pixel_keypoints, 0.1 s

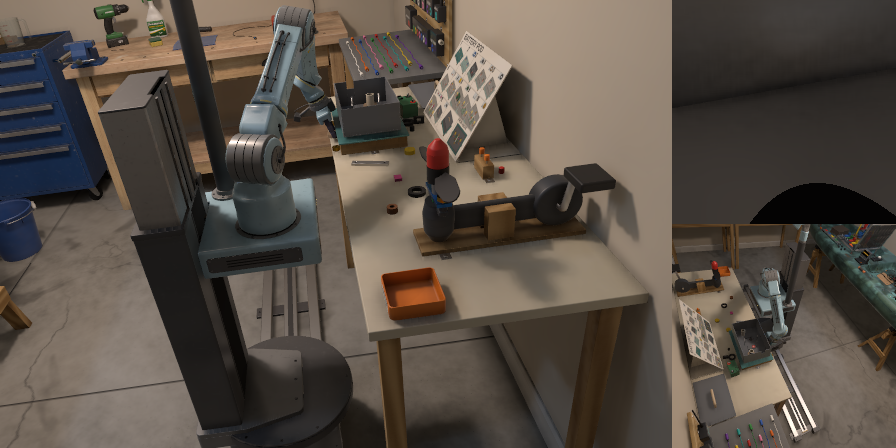R -13 -327 1872, 44 75 50, 8 52 -85, 47. Base. Camera 1539, -11 -85 -52

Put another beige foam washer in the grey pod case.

R479311500495352498496361502 B500500500
